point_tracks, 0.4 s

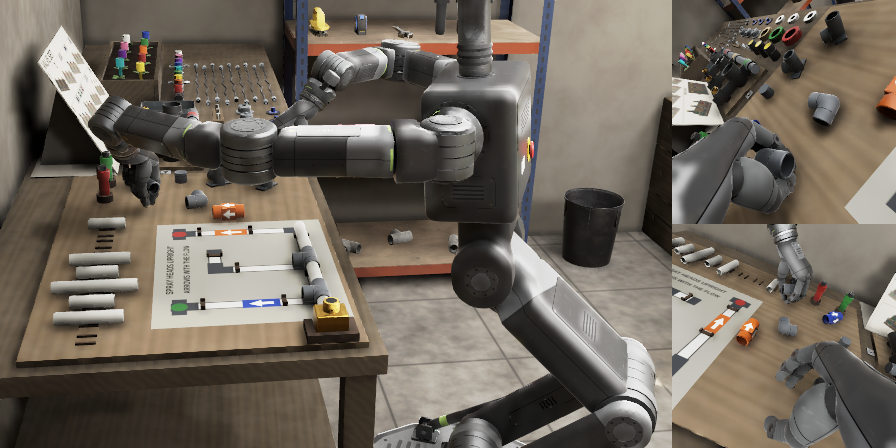R -101 -127 1930, 4 100 5, -99 4 -15, 42, tips 15 18 124, 24 75 125, 6 75 125, -10 40 66, -22 39 60. L -380 -47 1837, -2 92 39, -15 38 -91, 0, tips 16 -41 121, 23 -55 123, 6 -55 122, -10 -40 58, -21 -40 53. Base. Camera 1571, 2 -92 -38
0: (285.2, 105.8, 1.924)
1: (301.8, 162.4, 1.934)
2: (272.8, 163.3, 1.925)
3: (0.015, 0.018, 0.124)
4: (0.024, 0.075, 0.125)
5: (0.006, 0.075, 0.125)
6: (-0.010, 0.040, 0.066)
7: (-0.022, 0.039, 0.060)
10: (142.2, 142.3, 1.791)
11: (144.0, 201.1, 1.828)
12: (147.4, 197.6, 1.846)
13: (0.016, -0.041, 0.121)
14: (0.023, -0.055, 0.123)
15: (0.006, -0.055, 0.122)
16: (-0.010, -0.040, 0.058)
17: (-0.021, -0.040, 0.053)
base: (0.000, 0.000, 0.000)

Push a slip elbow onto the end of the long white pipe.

0: (285.3, 105.9, 1.924)
1: (301.9, 162.6, 1.934)
2: (272.9, 163.5, 1.925)
3: (0.015, 0.019, 0.124)
5: (0.005, 0.075, 0.126)
6: (-0.010, 0.041, 0.066)
7: (-0.021, 0.039, 0.060)
10: (178.4, 129.4, 1.769)
11: (178.6, 189.5, 1.805)
12: (183.4, 185.6, 1.826)
13: (0.016, -0.037, 0.123)
14: (0.023, -0.055, 0.125)
15: (0.006, -0.056, 0.124)
16: (-0.010, -0.042, 0.059)
